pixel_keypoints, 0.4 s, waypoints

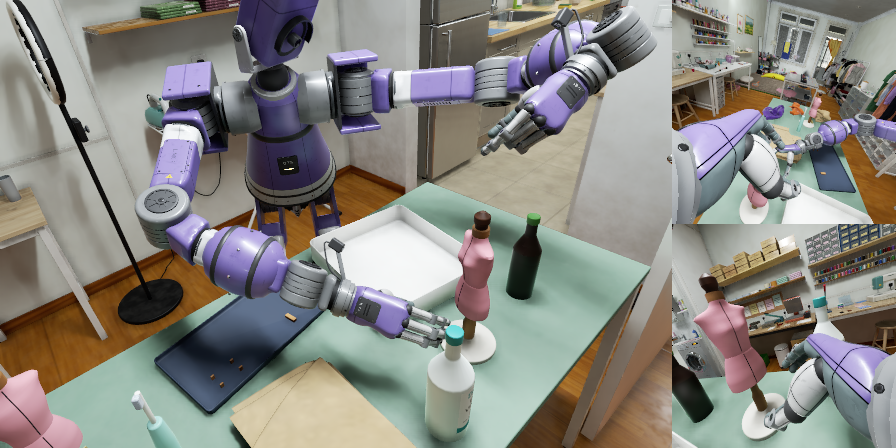R 157 161 731, 79 25 57, 52 23 -82, 71, tips 15 4 125, 21 90 125, 4 90 125, -12 91 122. L 249 -134 655, -58 46 67, 42 -53 74, 34, tips 15 -13 124, 15 -81 125, 6 -43 74, -10 -40 66. Base. Camera 661, -9 -83 -55

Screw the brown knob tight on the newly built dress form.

R527597449558592464597630459t500500500i500500500m500500500r501500500 L726298500657364502652385497t500500500i500500500m500500499r500500500 B500500500
